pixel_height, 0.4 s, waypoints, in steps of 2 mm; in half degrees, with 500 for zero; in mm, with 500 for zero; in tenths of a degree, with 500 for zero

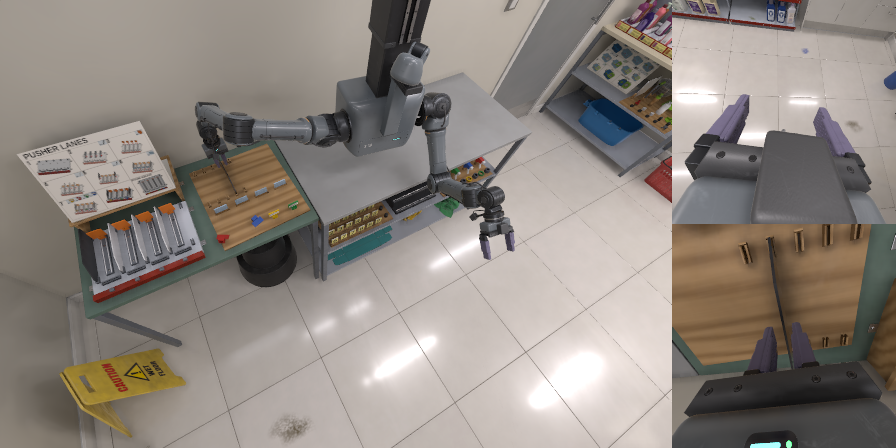R -493 1096 947, 0 100 0, -85 0 -52, 24. L 646 988 463, 26 62 -74, -94 0 -34, 94. Base. Camera 2075, 4 87 50, 100 -4 0

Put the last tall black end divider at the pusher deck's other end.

R223168467500501500500 B500500500
